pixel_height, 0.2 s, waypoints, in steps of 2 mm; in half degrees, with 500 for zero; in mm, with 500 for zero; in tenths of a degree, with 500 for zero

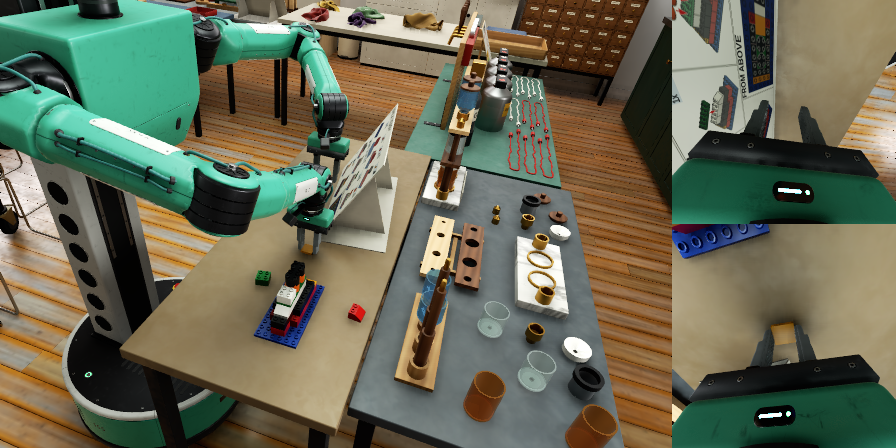R -15 735 893, 0 100 0, -94 0 34, 31. L 20 642 1109, -2 100 -2, -95 -1 30, 45. Base. Camera 1475, 5 59 81, 100 -8 0

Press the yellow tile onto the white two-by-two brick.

R307237387500499500469 L325175416 B500500500
